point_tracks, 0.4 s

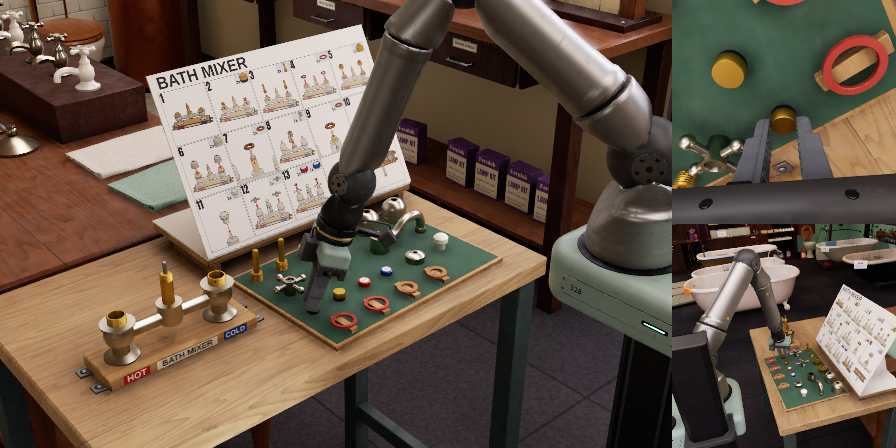R -41 127 1535, -29 87 40, 16 46 -87, 20. Base. Camera 1680, -1 -88 -47
0: (331.8, 236.8, 1.487)
1: (309.2, 292.2, 1.552)
2: (312.5, 304.8, 1.518)
base: (0.000, 0.000, 0.000)

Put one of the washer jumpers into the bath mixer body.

0: (319.4, 221.4, 1.463)
1: (297.8, 281.4, 1.520)
2: (299.3, 287.7, 1.503)
